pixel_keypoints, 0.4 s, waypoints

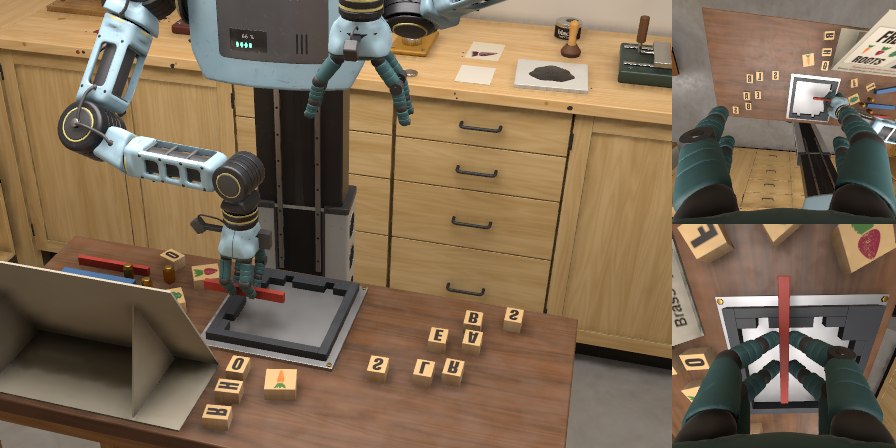R -162 110 1599, -1 85 53, 28 -50 82, 5, tips 19 -10 130, 19 11 131, -19 11 131, -19 -10 131. L 33 -163 1276, 0 86 52, -98 -10 16, 112, tips 19 66 131, 19 -66 131, -19 -66 131, -19 66 131. Base. Camera 991, 0 -86 -51

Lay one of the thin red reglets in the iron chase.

R446532485445624486449614484t500508497i500485493m500487494r500513494 L524202500477320500568331500 B501500500
